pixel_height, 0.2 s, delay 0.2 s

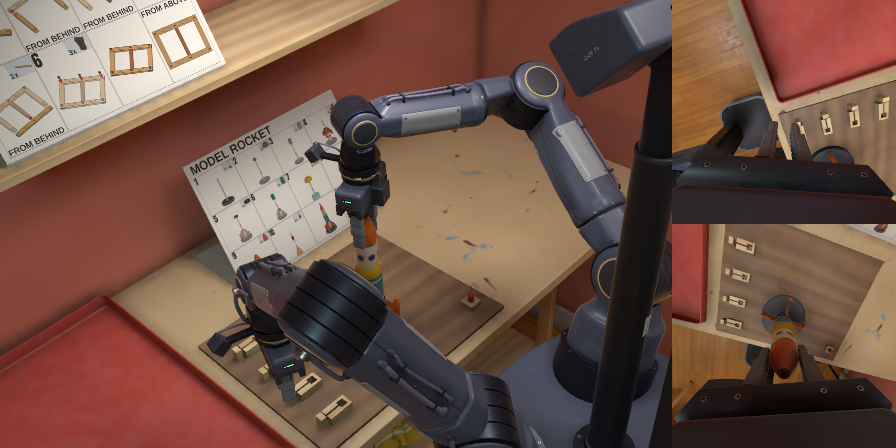R -21 881 1119, 0 100 0, 42 -1 91, 39. L -159 978 864, 0 100 1, -36 -1 93, 17. Base. Camera 1167, -5 61 79, 100 8 0

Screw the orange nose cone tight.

R364232286500591500461 L285386189 B500500500
